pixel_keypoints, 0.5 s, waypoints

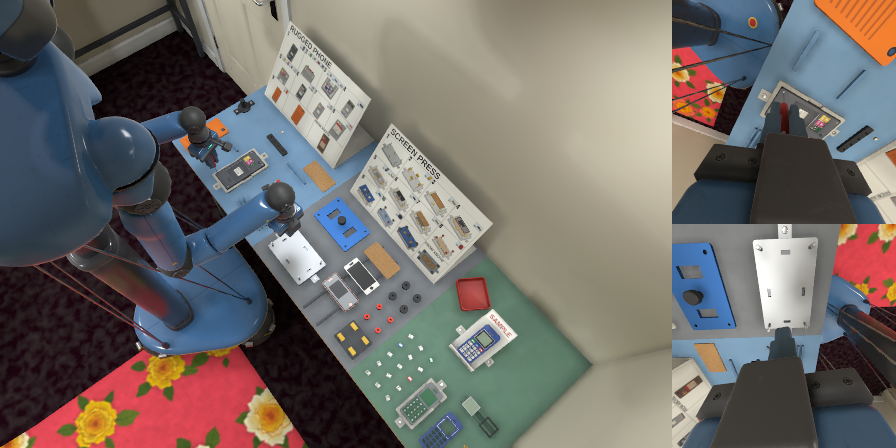R -142 21 1375, 0 41 91, -68 67 -30, 0. L -411 -208 1521, 0 41 91, 51 -78 35, 13. Base. Camera 1407, 0 -40 -92

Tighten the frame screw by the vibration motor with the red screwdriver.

R448484500455505501449514499 L366375502378403501374410504 B500499500
